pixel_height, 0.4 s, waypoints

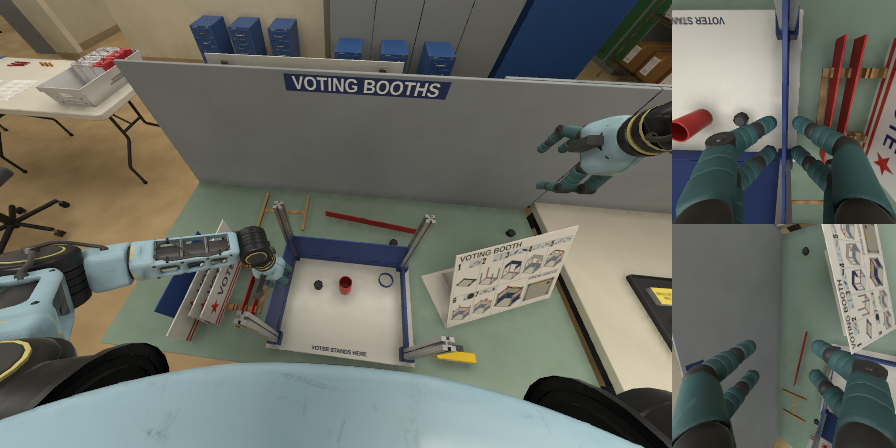R 425 300 335, 11 85 52, -6 52 -85, 56, tips 19 -37 131, 19 36 131, -19 36 131, -19 -36 131. L -180 667 242, 3 100 1, -99 3 12, 15, tips 19 16 131, 19 -15 131, -19 -16 131, -19 16 131. Base. Camera 841, 0 83 56, 100 0 0

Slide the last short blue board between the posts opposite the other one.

R554165541500500500501t500499500i500500500m500500500r500499500 L265271221500500500499t500499500i500499499m500500500r500501500
